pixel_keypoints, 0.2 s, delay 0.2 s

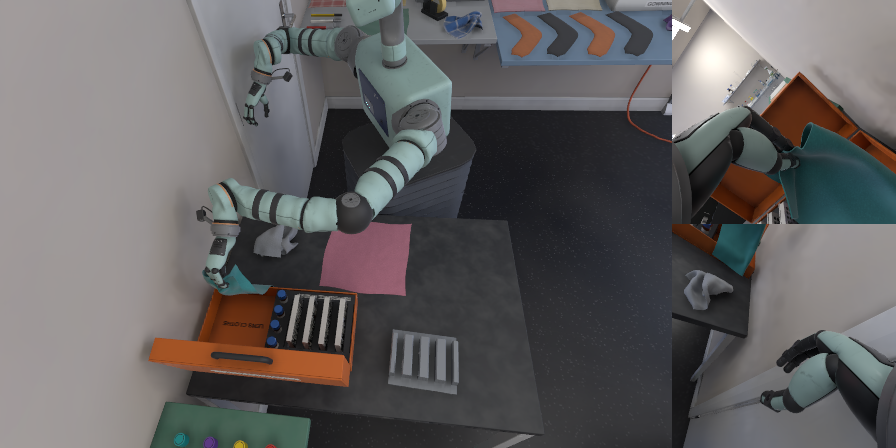R -246 -343 1253, 8 59 81, -67 63 -39, 36, tips 13 15 104, 18 63 105, 4 64 105. L -267 139 903, 4 82 57, 14 -57 81, 0, tips 12 -31 105, 18 -41 105, 2 -38 105. Base. Camera 1010, -8 -59 -80

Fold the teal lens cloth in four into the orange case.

R414293500431334501417349498t500500500i500500500 L375528500387583499384592499t504475489i498515492m501506497 B500500500
